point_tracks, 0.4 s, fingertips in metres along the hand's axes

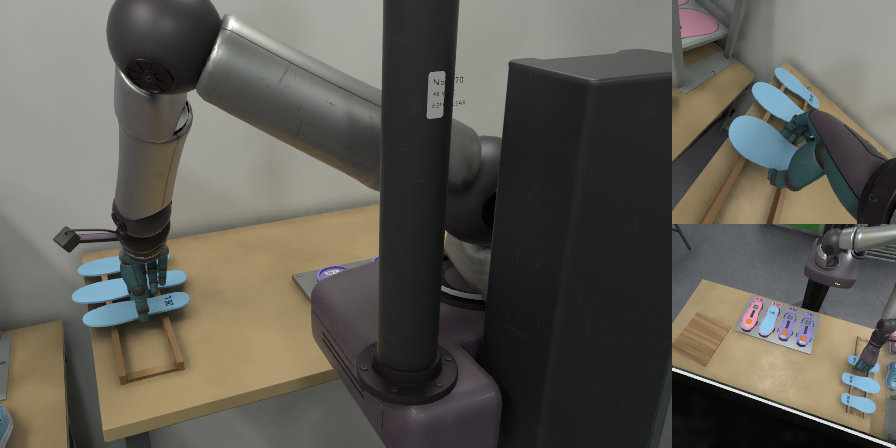R -319 131 1019, 1 92 40, -39 -36 85, 53, tips 15 12 124, 21 82 126, 4 80 126, -12 86 121, -27 90 109. Base. Camera 555, -1 -92 -40
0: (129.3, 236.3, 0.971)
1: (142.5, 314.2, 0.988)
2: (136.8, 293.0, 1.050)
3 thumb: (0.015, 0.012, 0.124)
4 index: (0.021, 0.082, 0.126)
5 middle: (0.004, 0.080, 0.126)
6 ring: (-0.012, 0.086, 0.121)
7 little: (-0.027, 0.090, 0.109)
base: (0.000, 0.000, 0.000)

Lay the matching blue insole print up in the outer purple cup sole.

0: (164.9, 216.1, 0.967)
1: (171.5, 293.2, 0.987)
2: (175.2, 275.8, 1.041)
3 thumb: (0.015, 0.019, 0.124)
4 index: (0.021, 0.077, 0.125)
5 middle: (0.004, 0.076, 0.125)
